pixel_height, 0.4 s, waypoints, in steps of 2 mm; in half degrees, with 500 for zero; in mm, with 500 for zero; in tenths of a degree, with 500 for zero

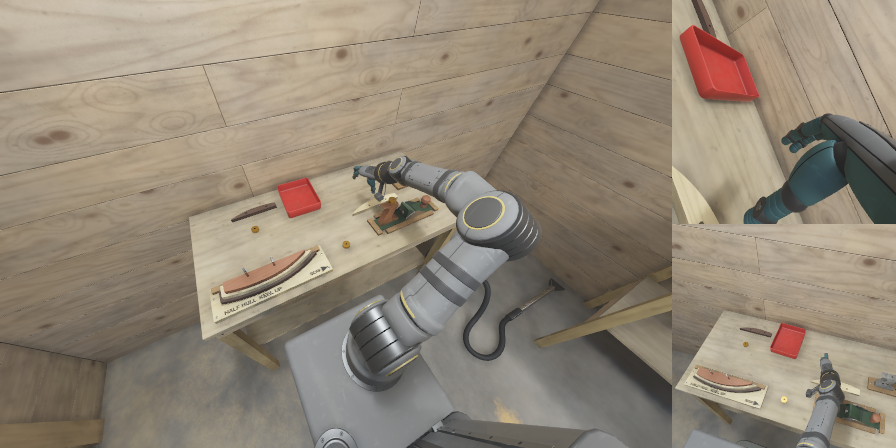R 102 535 627, 1 94 35, -72 -24 65, 76, tips 13 -5 105, 18 83 106, 3 83 105. Base. Camera 1554, 0 77 63, 100 0 0

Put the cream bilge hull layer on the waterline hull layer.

R370185486461537508499t500500500i500500500
